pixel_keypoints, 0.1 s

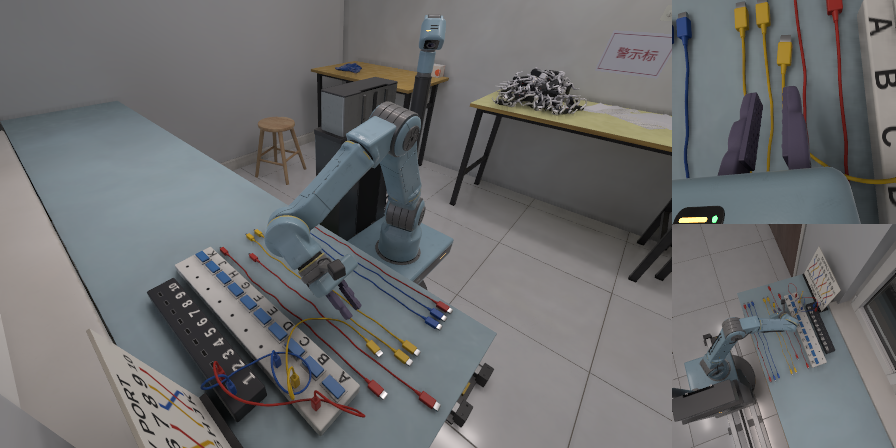R 22 170 594, 60 80 -3, -64 46 -62, 19. Base. Camera 555, 2 -80 -60

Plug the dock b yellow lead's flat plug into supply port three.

R476557500517621498505640499
